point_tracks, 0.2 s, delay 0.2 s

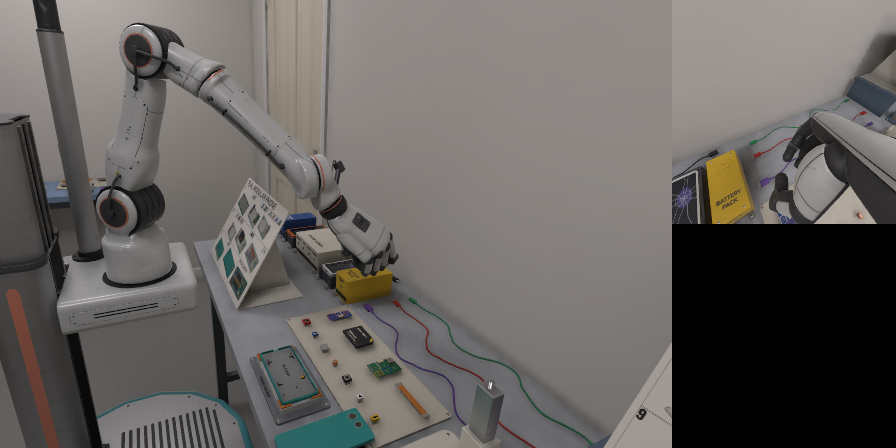R 76 98 1004, 0 66 75, 91 32 -28, 10, tips 24 44 155, 25 89 156, 9 62 105, -14 57 94, -31 56 85. Base. Camera 590, 4 -94 -33
0: (368.1, 230.9, 0.914)
1: (359.5, 259.4, 1.008)
2: (370.6, 263.5, 1.000)
3: (0.024, 0.044, 0.155)
4: (0.025, 0.089, 0.156)
5: (0.009, 0.062, 0.105)
6: (-0.014, 0.057, 0.094)
7: (-0.031, 0.056, 0.085)
base: (0.000, 0.000, 0.000)

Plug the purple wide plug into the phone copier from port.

0: (367.7, 232.2, 0.939)
1: (360.2, 266.5, 1.018)
2: (371.9, 268.4, 1.013)
3: (0.024, 0.043, 0.154)
5: (0.009, 0.062, 0.106)
6: (-0.015, 0.057, 0.094)
7: (-0.030, 0.055, 0.084)
